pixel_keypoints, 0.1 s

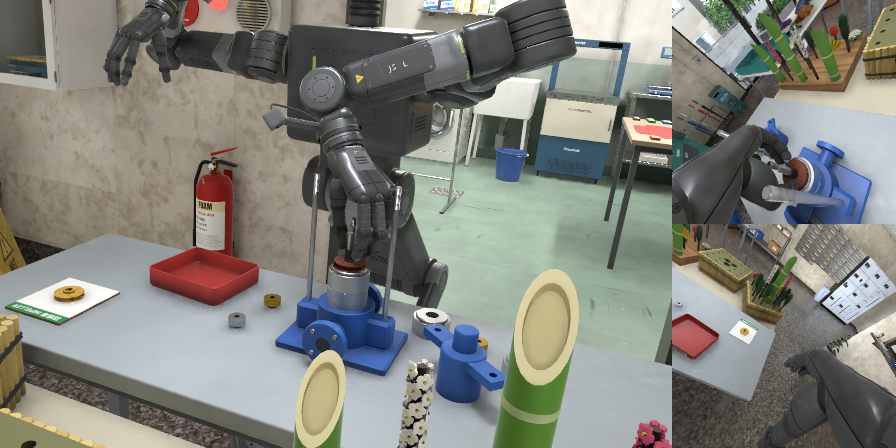R -385 -295 1219, -7 95 31, -50 24 -83, 96, tips 15 -12 123, 21 106 124, 4 106 125, -13 107 122, -28 104 102. L 23 31 859, -7 95 32, -59 -30 75, 28, tips 15 -26 124, 23 -68 125, 6 -68 125, -10 -40 66, -22 -39 60. Base. Camera 455, 7 -95 -31

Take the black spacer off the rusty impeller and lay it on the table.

R308188500 L522411501504525503526543499t500501499i500500500m500500500r500500501l500500500 B500500500
